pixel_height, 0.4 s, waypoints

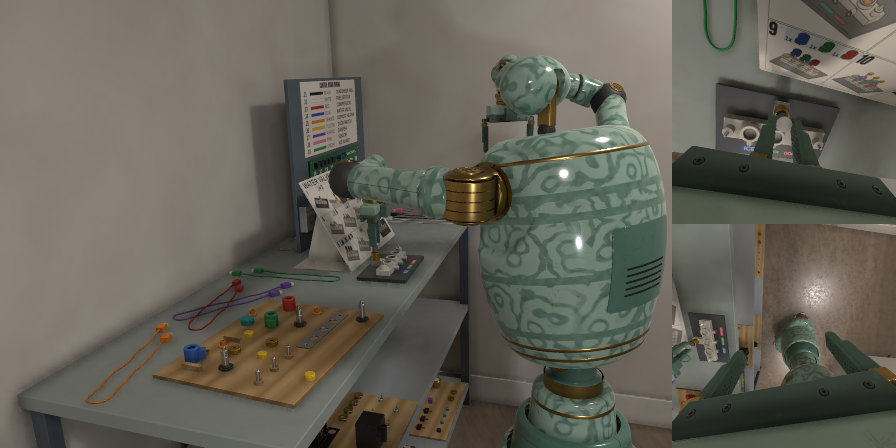R 477 205 1669, 0 100 0, 100 0 -4, 110. L 86 450 1642, -1 100 8, 36 -7 93, 21. Base. Camera 537, -1 23 97, 100 6 0

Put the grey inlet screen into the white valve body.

R506146332 L374240085500500500479 B500500500
